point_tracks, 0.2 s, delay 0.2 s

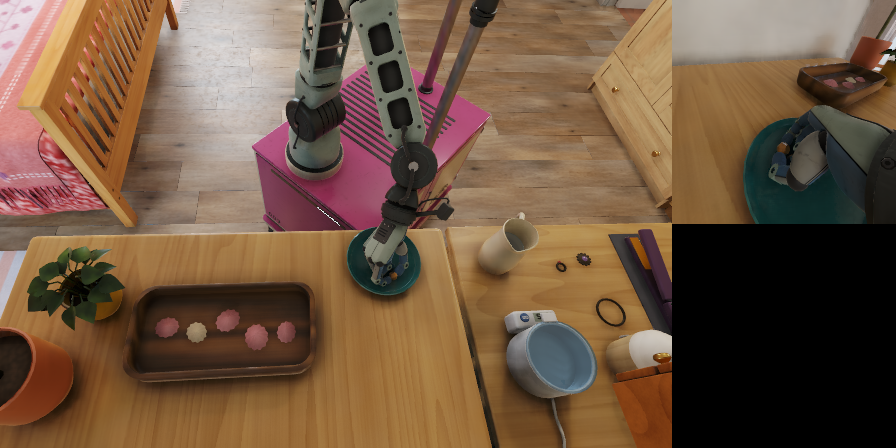R 108 104 713, 25 79 56, -79 50 -36, 6, tips 15 26 91, 15 51 91, 5 36 57, -8 35 51, -18 34 46. Camera 662, 7 -50 -86
0: (380.1, 228.6, 0.645)
1: (396.5, 274.1, 0.717)
2: (386.7, 281.6, 0.708)
3: (0.015, 0.026, 0.091)
4: (0.015, 0.051, 0.091)
5: (0.005, 0.036, 0.057)
6: (-0.008, 0.035, 0.051)
7: (-0.018, 0.034, 0.046)

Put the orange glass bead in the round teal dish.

0: (380.1, 228.2, 0.643)
1: (396.8, 273.6, 0.715)
2: (386.3, 281.6, 0.706)
3: (0.015, 0.024, 0.091)
4: (0.015, 0.053, 0.091)
5: (0.005, 0.037, 0.057)
